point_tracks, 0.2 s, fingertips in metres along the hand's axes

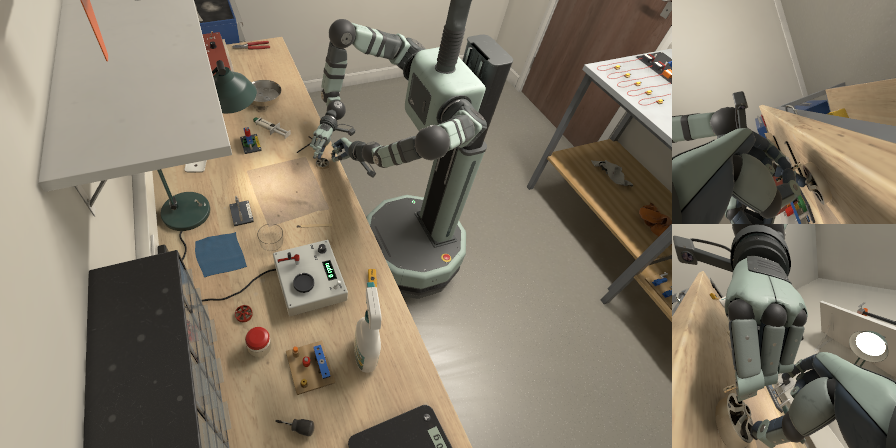R -65 -239 1543, -35 92 17, -16 12 -98, 41, tips 13 3 104, 13 76 106, 5 37 63, -8 34 56. L -17 -241 1566, -83 33 46, -3 79 -62, 0, tips 14 -32 91, 16 -44 92, 5 -37 55, -9 -35 48. Base. Camera 1115, 2 -62 -79
0: (328.4, 122.2, 1.522)
1: (318.1, 155.3, 1.572)
2: (314.6, 154.7, 1.513)
3 thumb: (0.013, 0.003, 0.104)
4 index: (0.013, 0.076, 0.106)
5 middle: (0.005, 0.037, 0.063)
6 ring: (-0.008, 0.034, 0.056)
10: (358.8, 141.3, 1.511)
11: (330.1, 157.2, 1.560)
12: (330.3, 153.3, 1.572)
13 thumb: (0.014, -0.032, 0.091)
14 index: (0.016, -0.044, 0.092)
15 middle: (0.005, -0.037, 0.055)
16 ring: (-0.009, -0.035, 0.048)
base: (0.000, 0.000, 0.000)

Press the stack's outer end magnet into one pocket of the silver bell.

0: (328.4, 123.0, 1.524)
1: (318.1, 156.0, 1.575)
2: (314.6, 155.4, 1.515)
3 thumb: (0.013, 0.002, 0.105)
4 index: (0.012, 0.076, 0.105)
10: (358.9, 141.3, 1.511)
11: (330.1, 157.3, 1.559)
12: (330.3, 153.3, 1.572)
13 thumb: (0.015, -0.036, 0.089)
14 index: (0.016, -0.039, 0.089)
16 ring: (-0.009, -0.036, 0.048)
